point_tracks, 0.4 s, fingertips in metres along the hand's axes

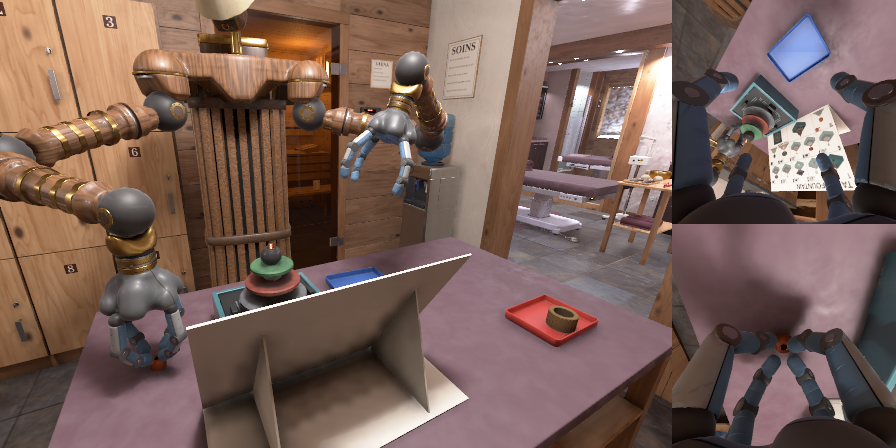R -352 248 611, -1 95 31, 95 11 -28, 27, tips 0 -27 176, 20 0 174, 0 20 174, -20 0 174. L 98 -109 803, -31 94 14, 82 19 54, 163, tips 0 92 179, 91 0 180, 0 -91 179, -91 0 179. Base. Camera 469, 1 -95 -32
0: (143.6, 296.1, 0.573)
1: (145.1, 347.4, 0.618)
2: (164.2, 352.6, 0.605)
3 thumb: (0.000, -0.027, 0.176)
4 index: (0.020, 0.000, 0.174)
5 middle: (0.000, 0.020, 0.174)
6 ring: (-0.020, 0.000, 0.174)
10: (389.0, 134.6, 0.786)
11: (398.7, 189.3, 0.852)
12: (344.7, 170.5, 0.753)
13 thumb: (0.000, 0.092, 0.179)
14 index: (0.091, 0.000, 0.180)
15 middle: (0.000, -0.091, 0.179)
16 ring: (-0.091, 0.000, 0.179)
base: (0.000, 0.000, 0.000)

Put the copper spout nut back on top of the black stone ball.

0: (145.1, 301.5, 0.578)
1: (144.0, 351.4, 0.624)
2: (168.1, 358.1, 0.608)
3 thumb: (0.000, -0.030, 0.179)
4 index: (0.030, 0.000, 0.179)
5 middle: (0.000, 0.030, 0.179)
6 ring: (-0.030, 0.000, 0.179)
10: (389.0, 134.6, 0.786)
11: (402.9, 190.8, 0.861)
12: (339.3, 168.6, 0.744)
13 thumb: (0.000, 0.110, 0.179)
14 index: (0.110, 0.000, 0.179)
15 middle: (0.000, -0.110, 0.179)
16 ring: (-0.110, 0.000, 0.178)
